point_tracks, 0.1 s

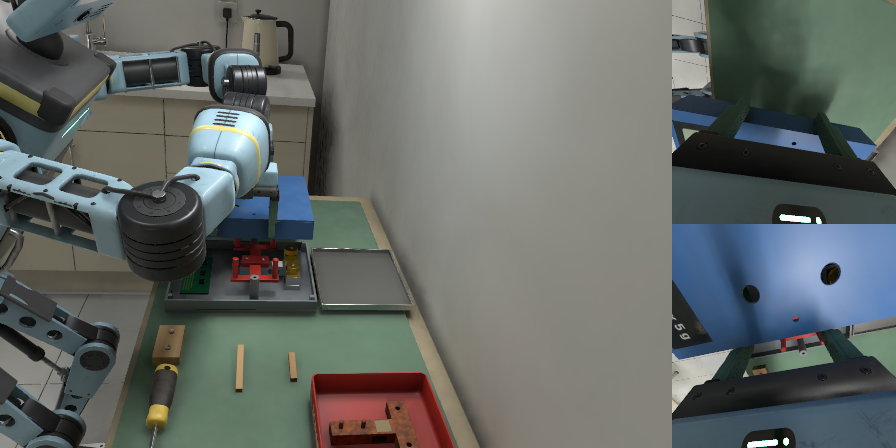R -167 9 1011, -9 90 43, 99 3 16, 90. L -199 -98 1223, -9 89 45, 99 2 16, 90. Base. Camera 1393, 9 -90 -43
0: (243.6, 164.7, 0.959)
1: (210.5, 227.0, 1.002)
2: (272.9, 228.6, 1.019)
10: (244.4, 124.3, 1.170)
11: (268.8, 178.7, 1.232)
12: (217.4, 176.8, 1.215)
base: (0.000, 0.000, 0.000)

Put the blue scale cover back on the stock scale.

0: (243.4, 162.9, 0.963)
1: (210.6, 224.6, 1.007)
2: (272.6, 226.1, 1.025)
10: (244.3, 124.3, 1.164)
11: (269.0, 179.1, 1.225)
12: (217.3, 177.4, 1.208)
base: (-0.001, -0.032, 0.000)
